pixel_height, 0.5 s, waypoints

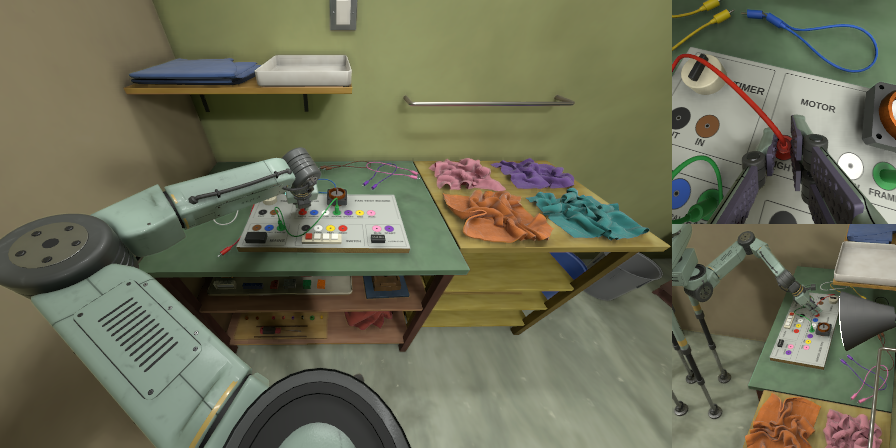R -112 449 573, -14 82 56, 97 0 25, 13. Base. Camera 513, 0 69 73, 100 0 0

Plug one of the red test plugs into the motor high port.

R301204058498500499490
